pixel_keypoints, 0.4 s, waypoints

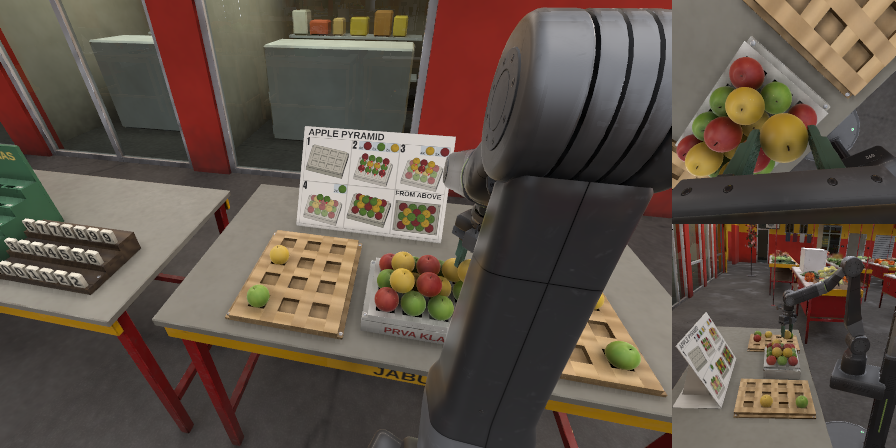R 289 98 672, 0 81 59, 55 49 -67, 55. Base. Camera 626, 0 -81 -59

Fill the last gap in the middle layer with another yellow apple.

R639499506611553502638582509 B500500500
